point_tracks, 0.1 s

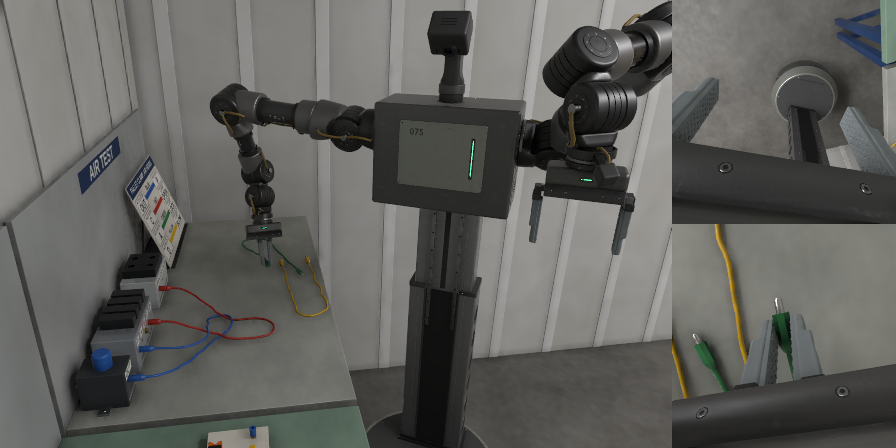R -222 119 1674, 10 99 1, -96 10 -24, 13. L 378 25 830, 0 93 38, -92 -14 36, 110. Base. Camera 1710, 0 -93 -38
0: (261.9, 222.8, 1.673)
1: (271.0, 259.4, 1.678)
2: (260.6, 260.7, 1.670)
10: (586.7, 165.8, 0.784)
11: (529.9, 232.6, 0.853)
12: (618.7, 245.3, 0.806)
base: (0.000, 0.000, 0.000)

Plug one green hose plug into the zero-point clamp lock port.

0: (256.3, 220.7, 1.661)
1: (260.8, 258.2, 1.662)
2: (254.4, 258.5, 1.660)
10: (586.8, 165.9, 0.784)
11: (529.9, 232.8, 0.852)
12: (618.8, 245.5, 0.806)
